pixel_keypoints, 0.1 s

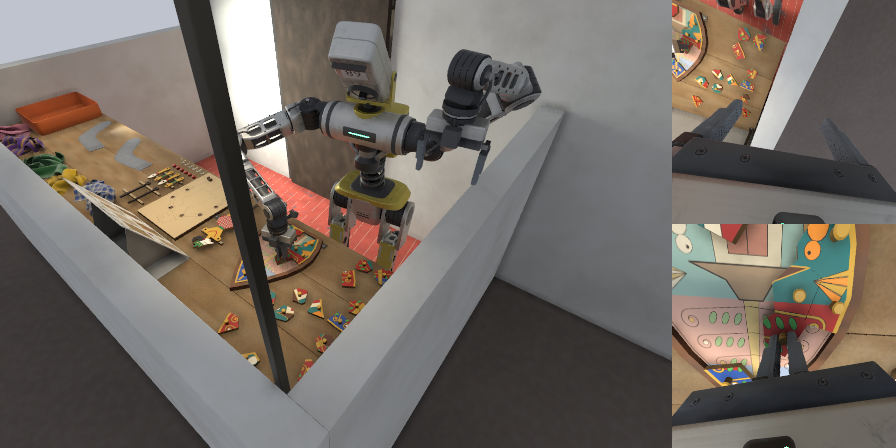R -193 111 1278, 1 76 66, 93 24 -29, 11. L 239 -115 768, 1 75 66, 87 32 -37, 110. Base. Camera 960, -1 -75 -66

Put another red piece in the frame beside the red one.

R442507501440542503451547499 L621341500 B500500500
